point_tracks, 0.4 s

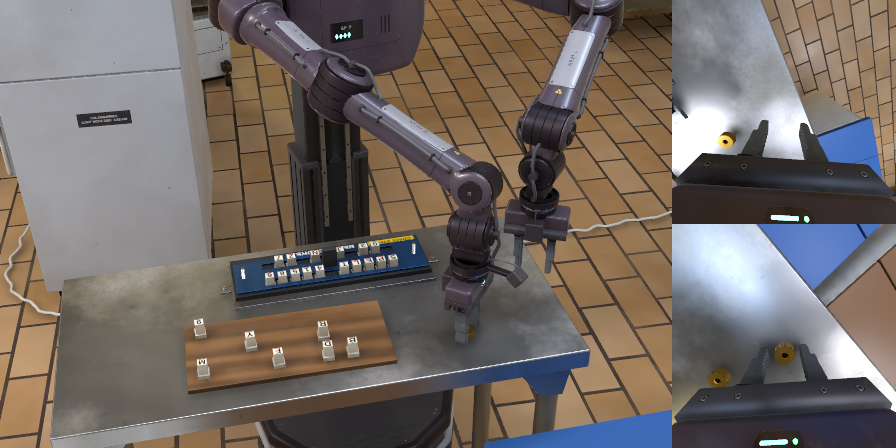R 233 183 1689, 4 83 56, -48 51 -72, 44. L 365 73 1772, 4 83 55, 95 14 -28, 44. Base. Camera 1118, -4 -83 -55
0: (469.1, 271.9, 1.622)
1: (473.5, 316.0, 1.712)
2: (459.7, 337.1, 1.666)
10: (537.2, 207.6, 1.706)
11: (549.6, 264.8, 1.763)
12: (515.0, 259.6, 1.781)
base: (0.000, 0.000, 0.000)

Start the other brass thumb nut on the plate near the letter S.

0: (469.0, 274.2, 1.624)
1: (473.7, 318.3, 1.713)
2: (459.9, 339.4, 1.667)
10: (537.1, 207.5, 1.706)
11: (549.6, 264.7, 1.763)
12: (515.0, 259.5, 1.781)
